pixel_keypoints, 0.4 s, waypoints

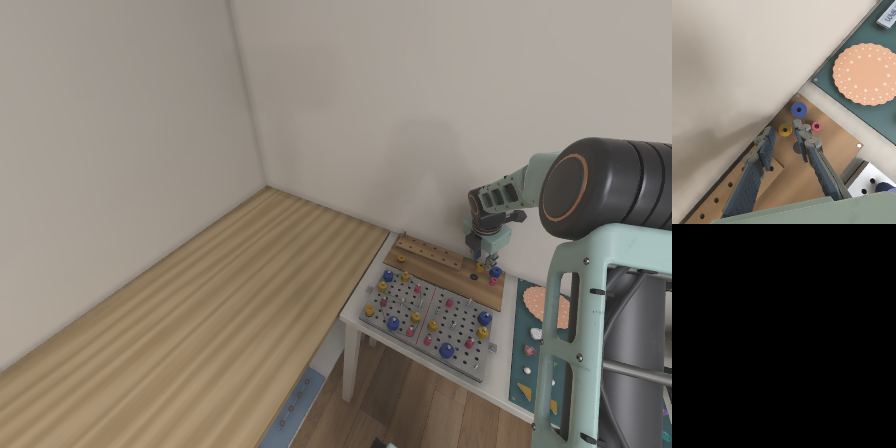R 437 105 776, 37 57 74, 43 60 -67, 34. Base. Camera 647, 0 -75 -66

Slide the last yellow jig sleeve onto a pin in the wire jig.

R644529522 B500500500
